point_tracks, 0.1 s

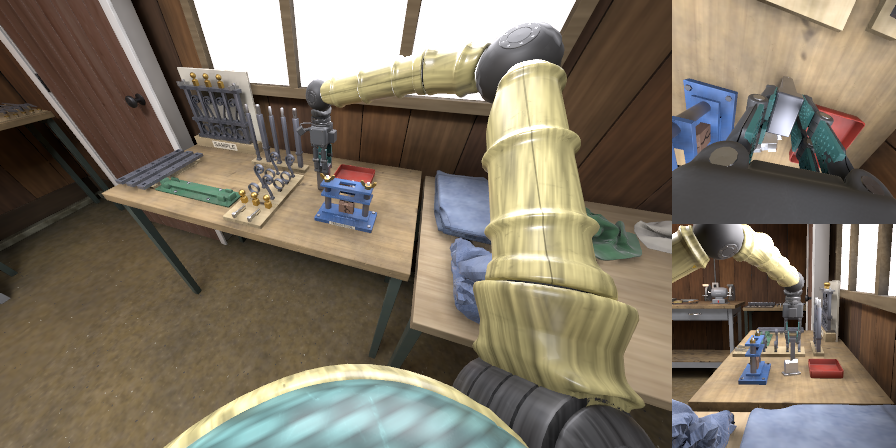R -48 -220 837, 0 74 67, 32 -64 70, 29. Base. Head -21 42. Camera 514, 0 -74 -67
0: (320.7, 131.5, 0.757)
1: (319.8, 167.1, 0.820)
2: (324.5, 161.2, 0.855)
base: (0.000, 0.000, 0.000)
head: (-0.375, 0.739)

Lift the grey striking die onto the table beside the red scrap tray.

0: (320.6, 131.4, 0.756)
1: (318.6, 168.4, 0.812)
2: (325.3, 159.9, 0.861)
